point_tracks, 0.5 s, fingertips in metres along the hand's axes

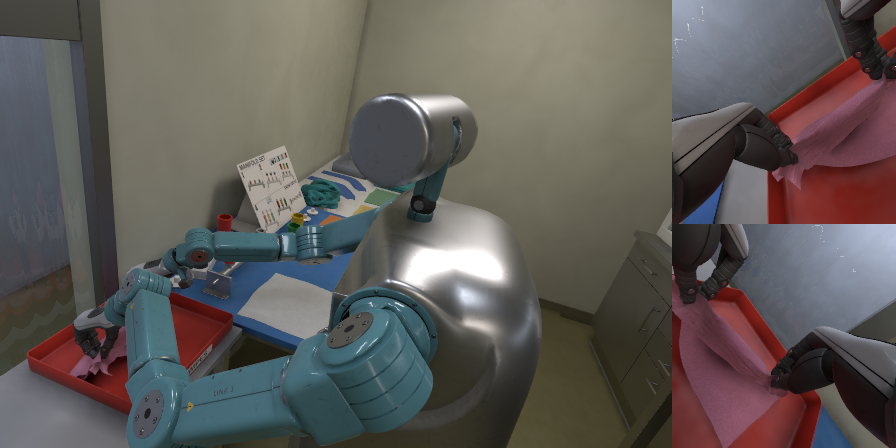R -488 196 963, -35 86 39, -94 -28 -21, 0, tips 14 39 125, 22 50 125, 4 49 127. L -495 266 814, -21 89 41, 98 21 4, 0, tips 16 -38 125, 21 -52 126, 9 -52 126. Base. Camera 724, 17 -89 -41
0: (145.5, 262.6, 0.917)
1: (142.0, 303.2, 0.965)
2: (133.6, 301.3, 0.961)
3 thumb: (0.014, 0.039, 0.125)
4 index: (0.022, 0.050, 0.125)
5 middle: (0.004, 0.049, 0.127)
10: (95.4, 304.6, 0.765)
11: (102.9, 351.4, 0.815)
12: (93.3, 349.5, 0.814)
13 thumb: (0.016, -0.038, 0.125)
14 index: (0.021, -0.052, 0.126)
15 middle: (0.009, -0.052, 0.126)
base: (0.000, 0.000, 0.000)

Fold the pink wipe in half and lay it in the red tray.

0: (145.5, 262.8, 0.917)
1: (142.0, 303.4, 0.965)
2: (133.6, 301.4, 0.961)
3 thumb: (0.020, 0.075, 0.108)
4 index: (0.019, 0.030, 0.115)
5 middle: (0.005, 0.036, 0.119)
10: (103.1, 318.3, 0.764)
11: (110.2, 364.3, 0.814)
12: (100.6, 362.4, 0.813)
13 thumb: (0.019, -0.074, 0.107)
14 index: (0.019, -0.029, 0.114)
15 middle: (0.005, -0.039, 0.119)
